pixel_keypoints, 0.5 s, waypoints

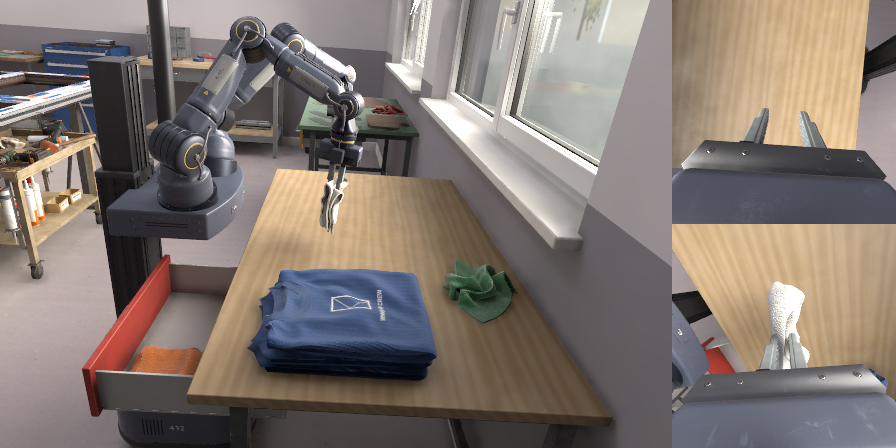R -5 -106 1288, -18 89 41, 95 26 -15, 13. L 17 -334 1742, -6 100 -1, -100 -6 -2, 43. Base. Camera 1421, 7 -91 -41

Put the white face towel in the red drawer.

R463366399456432409462437401 L505319500 B500500500
